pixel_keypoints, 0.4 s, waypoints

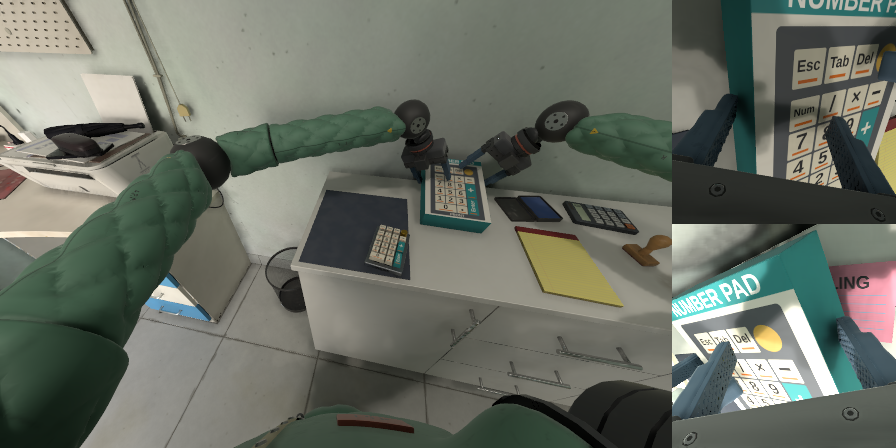R 418 -152 679, -46 39 80, 80 57 19, 83. L 297 -142 684, 54 55 64, 76 1 -65, 73. Camera 466, 0 -71 -70

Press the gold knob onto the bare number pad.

R685383454628405466648432472 L586384462614424476585427472
